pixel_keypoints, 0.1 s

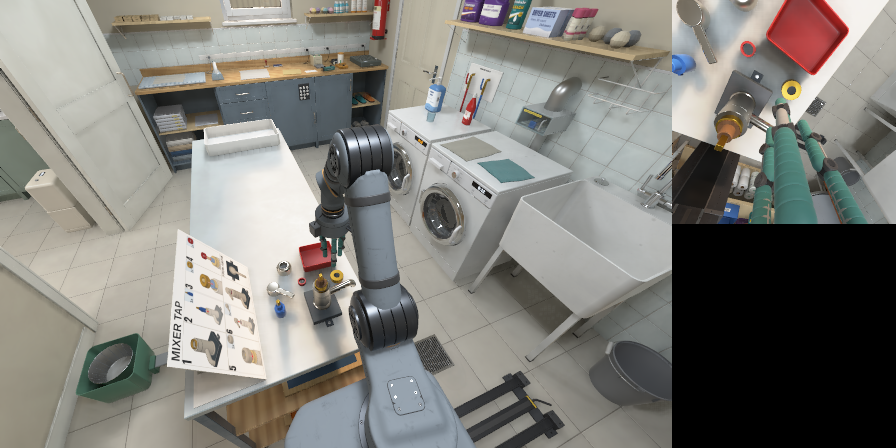R -10 106 873, -1 72 70, -10 -69 71, 41. Base. Camera 1696, 0 -73 -69

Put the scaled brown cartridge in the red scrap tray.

R491505439491558443493535446 B500500500
